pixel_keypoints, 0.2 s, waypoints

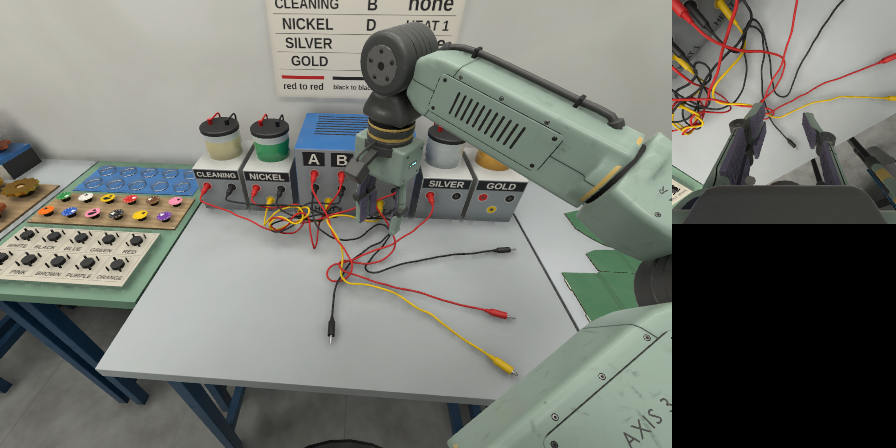R 75 -13 531, 1 73 68, 73 46 -50, 48. Base. Camera 1300, 0 -75 -66

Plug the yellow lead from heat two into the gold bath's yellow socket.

R567410469545486482571522462 B500500500
